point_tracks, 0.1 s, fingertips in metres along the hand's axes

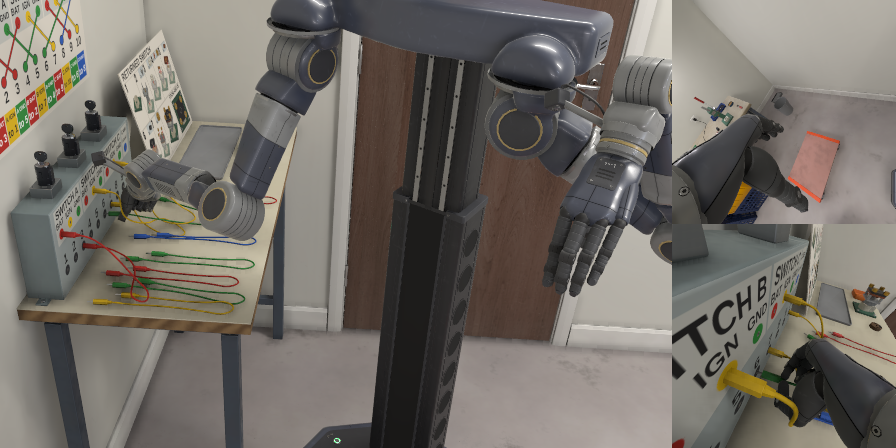R -495 -16 1668, -46 76 46, 5 -50 87, 0, tips 17 37 106, 19 53 109, 7 45 65, -10 42 58, -22 41 53. L 298 45 910, -5 86 50, 58 -39 72, 96, tips 15 12 123, 21 -106 124, 4 -106 125, -13 -107 122, -28 -104 102. Base. Camera 885, 5 -86 -50
0: (139.9, 175.3, 1.612)
1: (121.6, 218.1, 1.659)
2: (124.1, 214.0, 1.676)
3 thumb: (0.017, 0.037, 0.106)
4 index: (0.019, 0.053, 0.109)
5 middle: (0.007, 0.045, 0.065)
6 ring: (-0.010, 0.042, 0.058)
7 little: (-0.022, 0.041, 0.053)
10: (590.6, 173.6, 0.849)
11: (584.3, 240.0, 0.951)
12: (552.7, 278.4, 0.868)
13 thumb: (0.015, 0.012, 0.123)
14 index: (0.021, -0.106, 0.124)
15 middle: (0.004, -0.106, 0.125)
16 ring: (-0.013, -0.107, 0.122)
17 little: (-0.028, -0.104, 0.102)
base: (0.000, 0.000, 0.000)

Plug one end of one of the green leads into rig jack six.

0: (138.5, 175.3, 1.611)
1: (120.1, 218.1, 1.657)
2: (122.7, 213.9, 1.675)
3 thumb: (0.018, 0.043, 0.103)
4 index: (0.020, 0.047, 0.105)
5 middle: (0.007, 0.045, 0.063)
6 ring: (-0.010, 0.043, 0.057)
7 little: (-0.021, 0.042, 0.052)
10: (590.0, 173.4, 0.849)
11: (583.8, 239.9, 0.951)
12: (552.2, 278.3, 0.868)
